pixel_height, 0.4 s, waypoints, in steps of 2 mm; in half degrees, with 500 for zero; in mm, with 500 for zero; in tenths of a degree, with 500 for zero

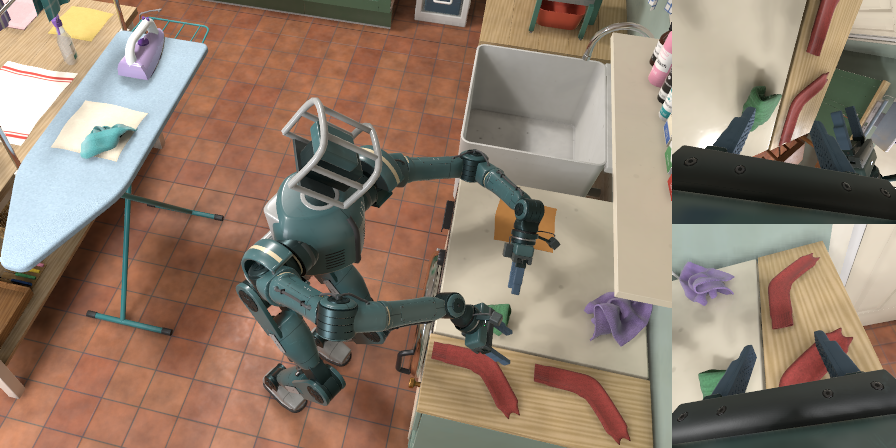R 430 1480 769, 75 64 -18, -22 -1 -97, 74. L 484 1491 950, -15 71 -69, -15 -71 -69, 70. Base. Camera 2458, 0 79 61, 100 0 0

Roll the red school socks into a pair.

R537364449499500498500 L513286483500500500500 B500500500
